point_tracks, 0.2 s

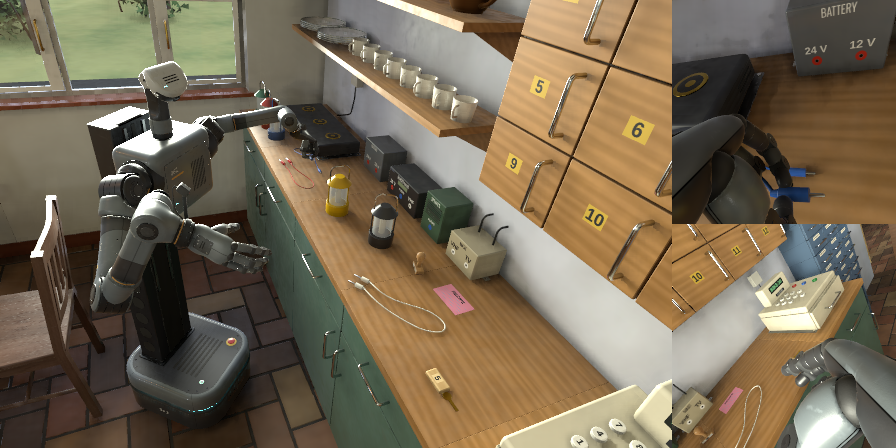R -205 42 1033, 57 0 82, 68 58 -46, 96, tips 17 -13 122, 29 106 124, 6 107 125, -18 107 121. L -118 -304 2034, 9 96 27, -62 27 -74, 1, tips 16 -31 108, 24 -52 109, 6 -44 64, -13 -42 57. Base. Camera 1892, 7 -82 -57
0: (207.5, 242.6, 0.934)
1: (234.4, 226.4, 1.060)
2: (263.0, 255.5, 1.006)
3: (0.017, -0.013, 0.122)
4: (0.029, 0.106, 0.124)
5: (0.006, 0.107, 0.125)
6: (-0.018, 0.107, 0.121)
10: (307.0, 131.7, 2.001)
11: (308.3, 158.1, 2.026)
12: (311.2, 157.5, 2.041)
13: (0.016, -0.031, 0.108)
14: (0.024, -0.052, 0.109)
15: (0.006, -0.044, 0.064)
16: (-0.013, -0.042, 0.057)
base: (0.000, 0.000, 0.000)

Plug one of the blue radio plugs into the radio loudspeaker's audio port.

0: (207.5, 242.6, 0.934)
1: (234.4, 226.3, 1.060)
2: (263.1, 255.4, 1.006)
10: (307.9, 128.1, 1.978)
11: (309.1, 155.0, 1.998)
12: (311.5, 154.5, 2.015)
13: (0.018, -0.042, 0.104)
14: (0.023, -0.042, 0.103)
15: (0.006, -0.045, 0.064)
16: (-0.013, -0.043, 0.056)
